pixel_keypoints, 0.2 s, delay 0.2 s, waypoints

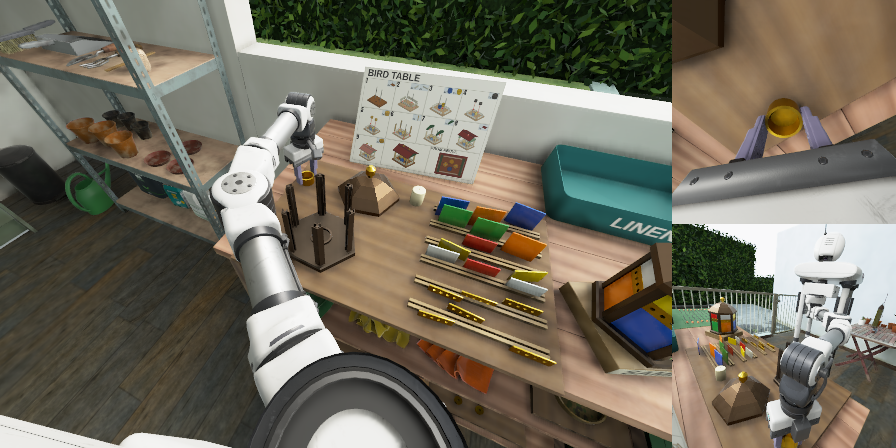R -93 -152 850, -1 65 76, -73 52 -45, 47. Base. Camera 577, 0 -66 -75

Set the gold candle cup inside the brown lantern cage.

R467362463476409465462420469 B500500500
